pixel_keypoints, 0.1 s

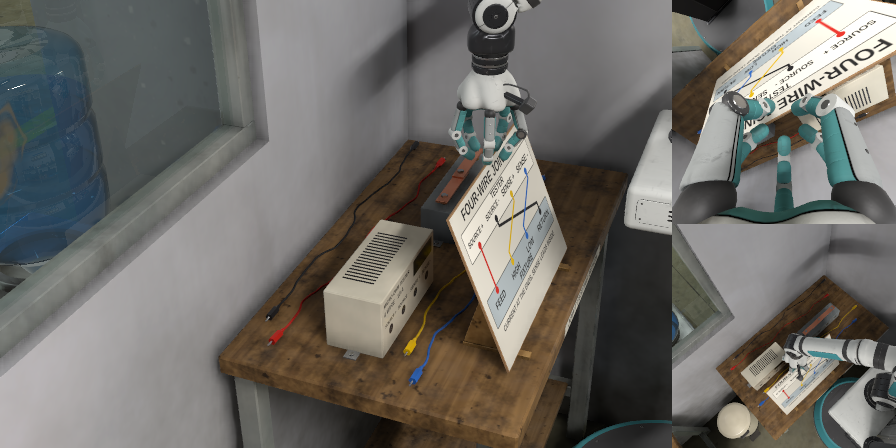R 260 -129 1657, 4 86 51, -93 -16 34, 42, tips 0 -31 147, 27 -9 146, 16 23 146, -16 23 146, -27 -9 146. Base. Camera 1069, -5 -86 -51

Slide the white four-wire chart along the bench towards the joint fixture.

R651294500664392500633386500t500502500i501500501m501501501r499501501l499500501 B500500500
